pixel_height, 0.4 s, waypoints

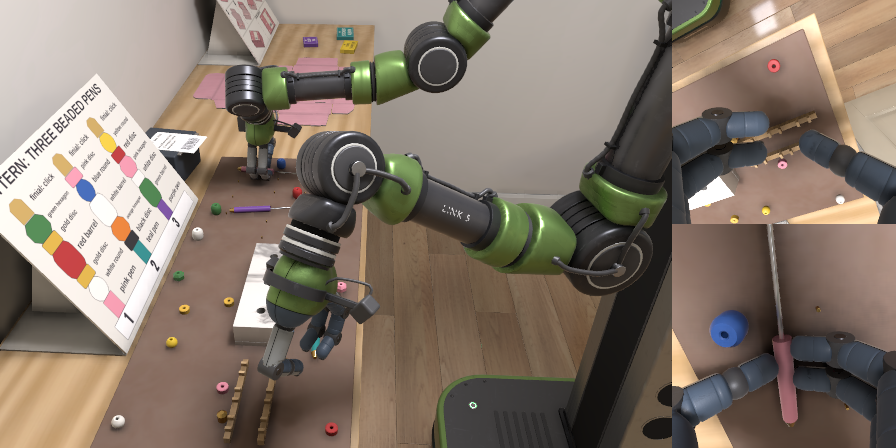R -152 655 1137, 1 100 5, -17 5 -98, 7, tips 0 -12 129, 12 12 130, -12 12 130. L -37 531 489, 0 100 0, -55 0 -84, 20, tips 0 19 129, 12 -18 130, -12 -18 130. Base. Camera 666, 0 57 82, 100 0 0

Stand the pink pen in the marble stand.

R264168023500500500493t500504498i500496498m500497499 L304362135500500500500t500500500i500500500m500500500 B500500500
